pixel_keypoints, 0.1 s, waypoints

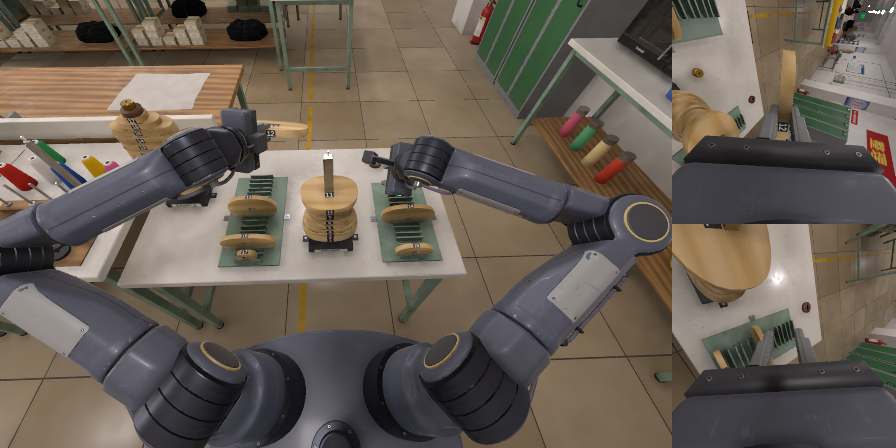R 133 -128 685, -13 -8 99, 12 -99 -6, 31. L -160 -204 587, 22 -47 86, 7 -87 -49, 17. Base. Camera 788, 0 -56 -83

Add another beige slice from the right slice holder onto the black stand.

R576414539556444529557417536 L408391487435357484435371473 B499500500
